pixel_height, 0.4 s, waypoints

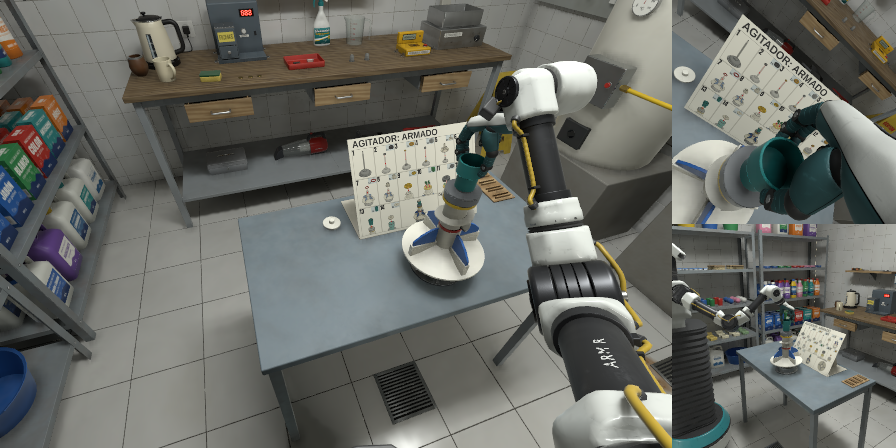R 298 388 593, 0 100 0, -31 0 95, 50, tips 15 12 124, 24 77 126, 6 76 125, -10 43 56, -22 42 51. Base. Head -18 42. Camera 733, 1 70 72, 100 -1 0

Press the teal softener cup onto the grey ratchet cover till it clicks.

R470164338501500501485t503531494i498483497m500485496r500500500l500500500 B500500500
